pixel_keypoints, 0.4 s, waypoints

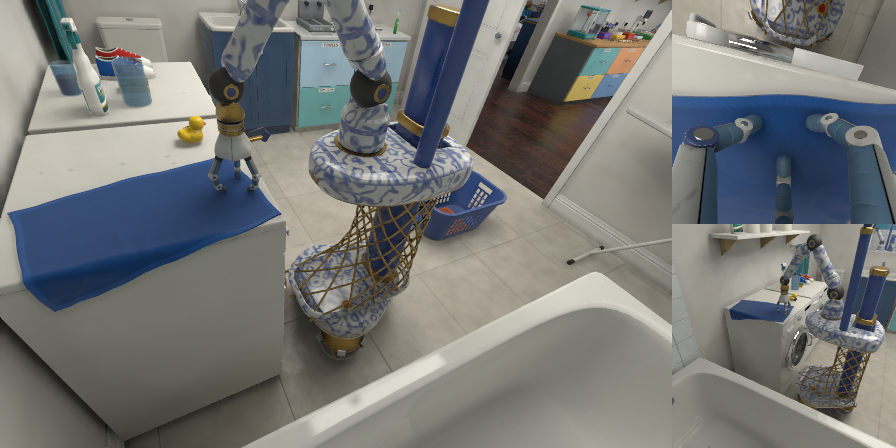R -260 -106 866, -11 74 66, 17 67 -72, 57, tips 0 -37 146, 32 18 146, -32 18 146. Camera 1388, 12 -74 -66

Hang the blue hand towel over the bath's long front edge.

R397377500402427497400450503t500504501i498499500m503499501
